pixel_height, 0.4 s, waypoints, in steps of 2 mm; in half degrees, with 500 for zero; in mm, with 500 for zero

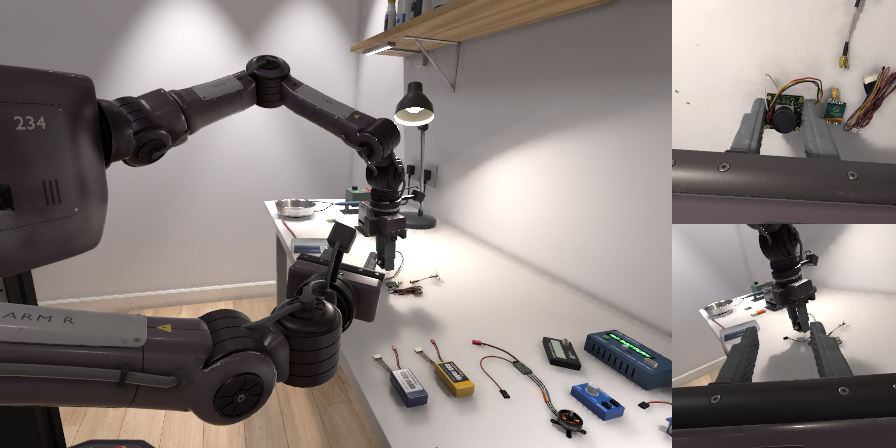R 33 202 512, 25 -4 97, 96 11 -25, 46. L 128 326 805, 9 99 5, 33 2 -94, 31. Camera 1114, 1 29 96, 100 -4 0

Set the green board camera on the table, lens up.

R351256455500500501500 L382267384500500500492
